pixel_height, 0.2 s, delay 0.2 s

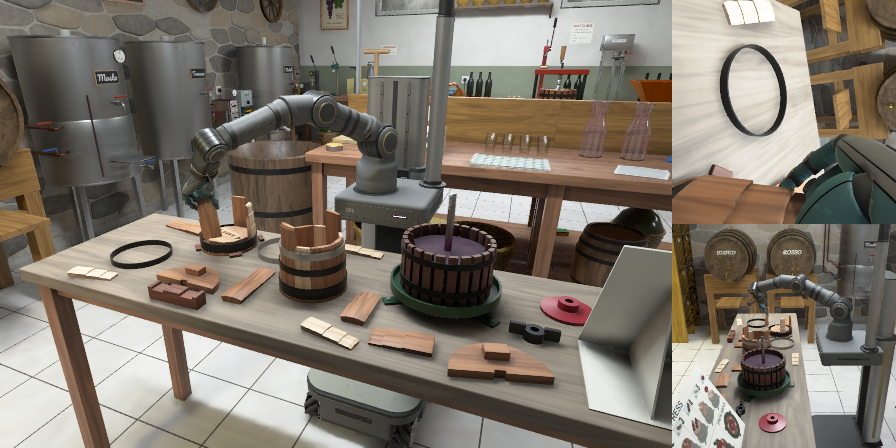R -354 370 1092, 23 86 45, -96 15 22, 32, tips 12 8 104, 12 68 105, 5 38 52. Base. Camera 514, 0 36 93, 100 0 0

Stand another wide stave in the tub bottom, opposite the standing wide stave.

R207205143525516514485t501517498i503483497m500500500 B500500500
